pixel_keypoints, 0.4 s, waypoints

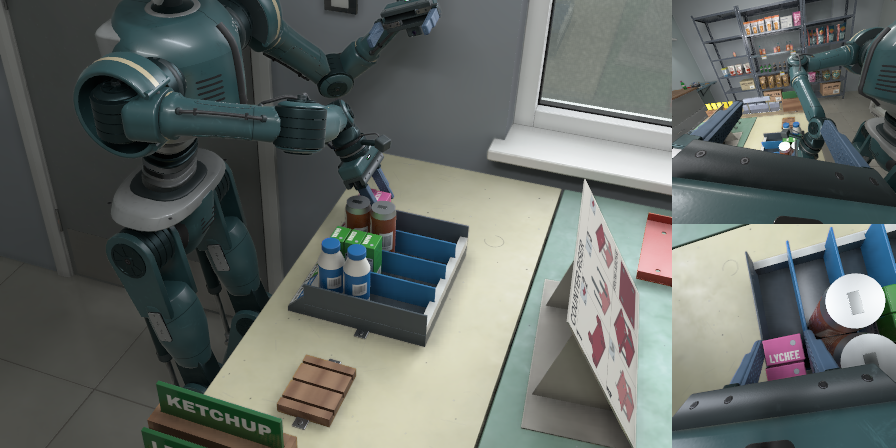R 97 -45 1798, 47 80 36, -37 55 -74, 55. L 126 -380 1723, -31 62 -72, -87 11 47, 110. Base. Camera 1152, -1 -80 -59

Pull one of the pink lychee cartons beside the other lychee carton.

R519375488551433489540462489 L576177500
